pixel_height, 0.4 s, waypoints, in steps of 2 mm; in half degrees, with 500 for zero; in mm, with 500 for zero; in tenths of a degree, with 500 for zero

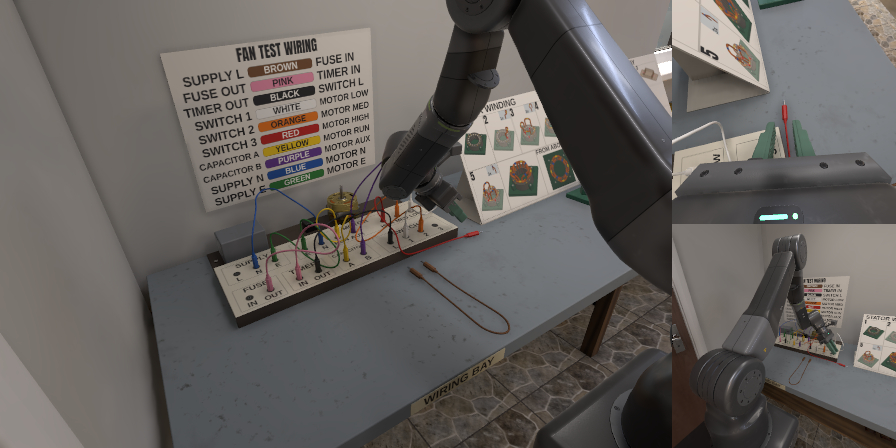R 248 437 777, 60 77 21, 33 0 -94, 24. Base. Camera 1335, -4 49 87, 100 9 0

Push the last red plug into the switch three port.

R470230419500486498500 B500500500
